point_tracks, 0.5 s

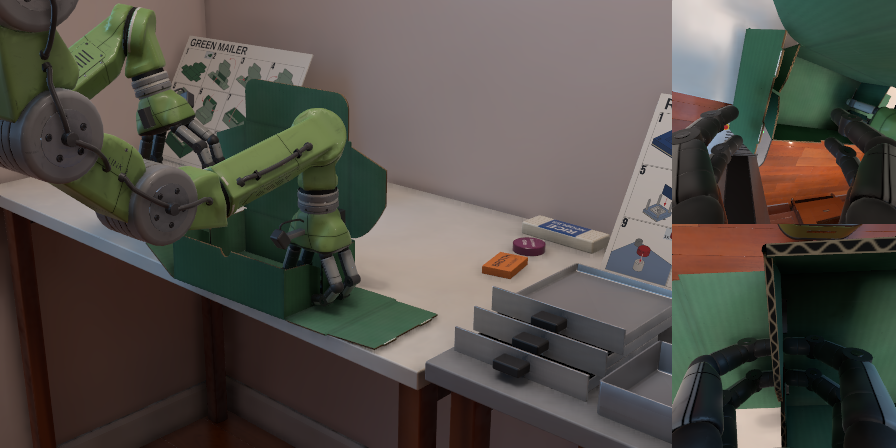R -24 117 1466, 1 94 33, -74 -21 63, 0, tips 18 -9 128, 18 6 128, -18 7 129, -18 -8 129. L -239 -68 1567, 32 93 18, 84 -20 -50, 96, tips 19 57 147, 18 -56 146, -18 -55 147, -18 56 147. Base. Camera 1373, -1 -94 -33
0: (317.7, 225.7, 1.426)
1: (323.9, 302.1, 1.460)
2: (314.2, 298.7, 1.473)
3: (0.018, -0.009, 0.128)
4: (0.018, 0.006, 0.128)
5: (-0.018, 0.007, 0.129)
6: (-0.018, -0.008, 0.129)
10: (160.6, 110.4, 1.545)
11: (215.2, 172.7, 1.538)
12: (159.9, 188.6, 1.596)
13: (0.019, 0.057, 0.147)
14: (0.018, -0.056, 0.146)
15: (-0.018, -0.055, 0.147)
16: (-0.018, 0.056, 0.147)
base: (0.000, 0.000, 0.000)

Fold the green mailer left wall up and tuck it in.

0: (317.1, 233.3, 1.429)
1: (322.9, 309.7, 1.462)
2: (313.2, 306.1, 1.474)
3: (0.018, 0.009, 0.117)
4: (0.018, -0.021, 0.107)
5: (-0.018, -0.020, 0.108)
6: (-0.018, 0.019, 0.108)
10: (158.0, 116.1, 1.558)
11: (205.9, 179.4, 1.531)
12: (166.2, 191.8, 1.617)
13: (0.019, 0.056, 0.147)
14: (0.018, -0.056, 0.147)
15: (-0.018, -0.056, 0.147)
